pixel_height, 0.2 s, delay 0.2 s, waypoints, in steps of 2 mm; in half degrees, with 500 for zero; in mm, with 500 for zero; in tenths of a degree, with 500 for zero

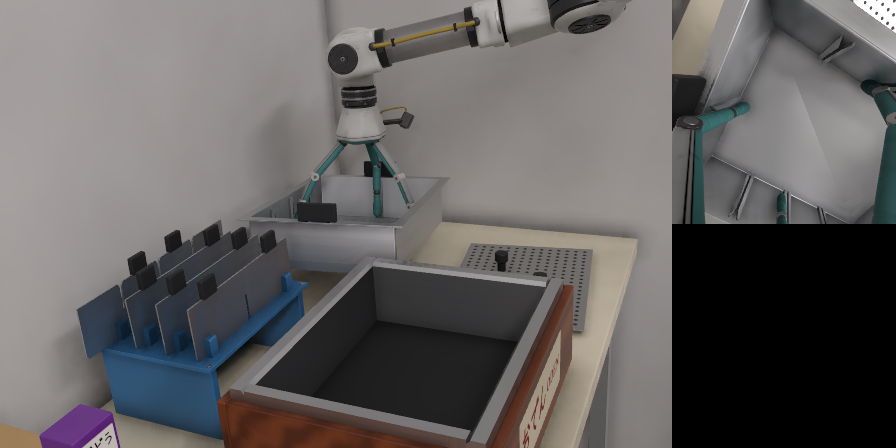R 11 480 1251, -2 100 -6, -33 -6 -94, 175, tips 0 -63 201, 106 57 187, -107 57 187. Base. Camera 1325, -3 36 93, 100 9 0

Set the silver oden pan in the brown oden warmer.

R362181458497501501499t500479496i509519488m490519488 B500500500
